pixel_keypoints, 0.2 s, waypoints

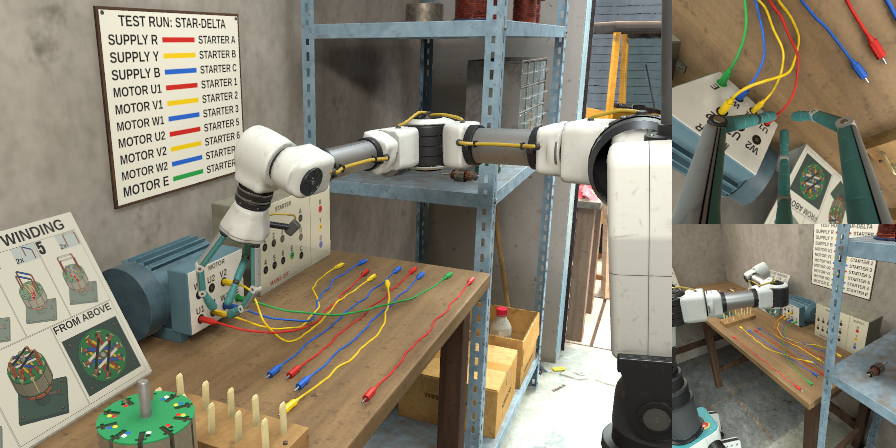R -196 144 1146, -29 87 39, -22 34 -92, 25, tips 0 -20 199, 16 10 199, -15 9 199. Base. Camera 533, -1 -96 -27

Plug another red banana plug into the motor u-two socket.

R418517483406599482404621476t500501500i501500500m499500500 B500500500
